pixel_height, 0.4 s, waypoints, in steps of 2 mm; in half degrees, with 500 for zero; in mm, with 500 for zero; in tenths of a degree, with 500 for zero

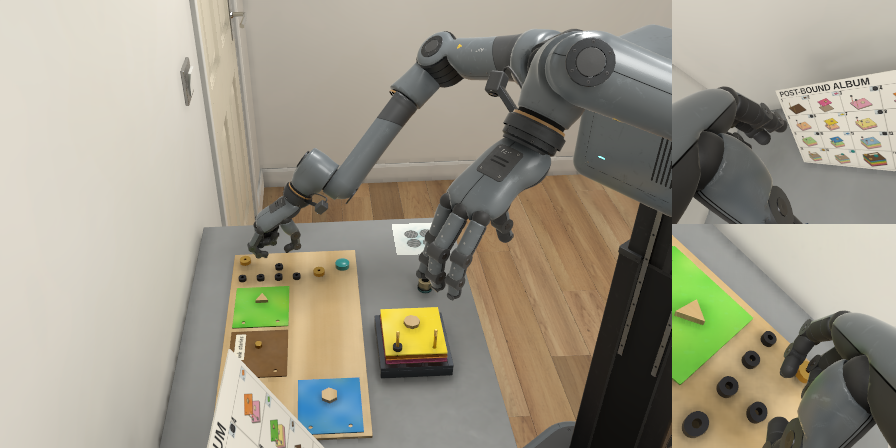R -159 964 1259, 2 100 -1, -98 1 -18, 21, tips 17 20 108, 26 72 109, 6 44 75, -13 40 67. L 139 491 636, 0 100 0, 79 0 61, 96, tips 17 13 122, 29 -106 123, 6 -107 125, -18 -107 121. Base. Camera 1858, -2 58 82, 100 3 0

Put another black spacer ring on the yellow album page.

R276258439501501501501t500499501i500500500m500500500r500500500 L470252683 B500500500
